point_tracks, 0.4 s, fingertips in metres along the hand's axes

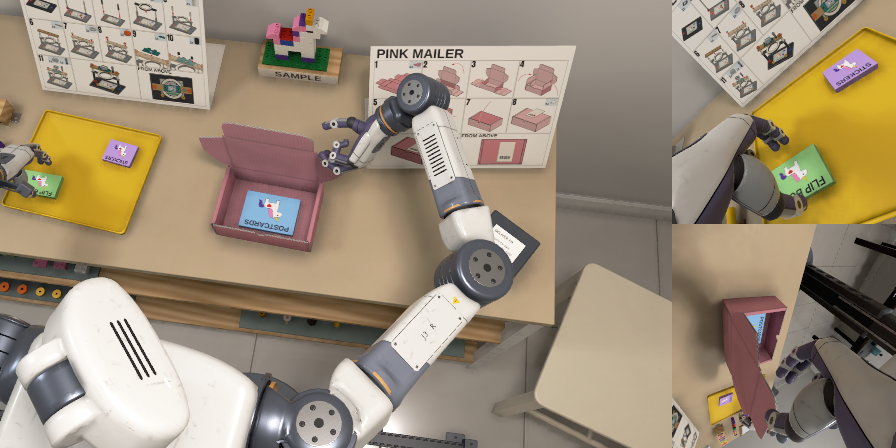R -15 -160 1203, -86 -20 47, -4 94 33, 40, tips 15 19 124, 23 74 125, 6 74 125, -10 40 66, -22 39 59. L -677 -105 1415, 0 33 94, -18 93 -33, 66, tips 15 -9 125, 24 -90 126, 6 -89 125, -10 -40 65, -21 -39 59. Base. Camera 1330, 0 -35 -94
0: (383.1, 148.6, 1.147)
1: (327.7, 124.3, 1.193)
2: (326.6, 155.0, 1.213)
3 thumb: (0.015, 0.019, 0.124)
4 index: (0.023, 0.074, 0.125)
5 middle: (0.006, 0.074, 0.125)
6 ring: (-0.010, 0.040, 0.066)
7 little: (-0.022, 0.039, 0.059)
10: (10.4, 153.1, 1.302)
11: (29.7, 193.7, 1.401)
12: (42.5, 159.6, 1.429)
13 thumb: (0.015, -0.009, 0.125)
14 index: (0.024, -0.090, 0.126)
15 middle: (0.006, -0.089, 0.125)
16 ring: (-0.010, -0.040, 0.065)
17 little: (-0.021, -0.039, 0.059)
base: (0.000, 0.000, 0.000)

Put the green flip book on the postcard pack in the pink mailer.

0: (383.2, 148.6, 1.147)
1: (327.8, 124.1, 1.193)
2: (326.7, 155.0, 1.213)
4 index: (0.024, 0.074, 0.125)
7 little: (-0.021, 0.039, 0.059)
10: (17.0, 157.2, 1.327)
11: (35.3, 197.2, 1.425)
12: (48.2, 162.5, 1.454)
13 thumb: (0.015, -0.004, 0.124)
14 index: (0.024, -0.088, 0.125)
15 middle: (0.006, -0.088, 0.125)
16 ring: (-0.010, -0.040, 0.066)
17 little: (-0.021, -0.039, 0.060)
